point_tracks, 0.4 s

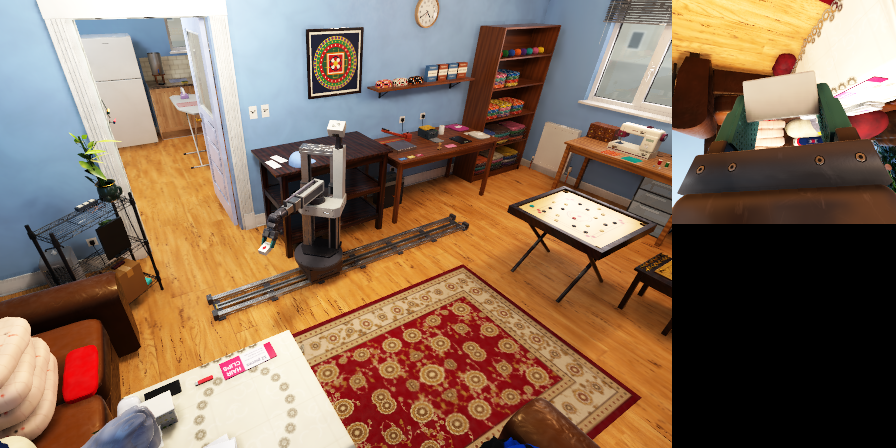R -466 141 2460, -26 96 6, 88 26 -40, 62. Base. Camera 1664, 0 -84 -54
0: (271.2, 226.7, 2.452)
1: (262.1, 241.9, 2.476)
2: (271.7, 245.3, 2.443)
base: (0.000, 0.000, 0.000)

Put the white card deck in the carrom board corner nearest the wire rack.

0: (271.2, 226.6, 2.453)
1: (262.6, 242.0, 2.475)
2: (271.2, 245.0, 2.445)
base: (-0.065, 0.072, 0.108)
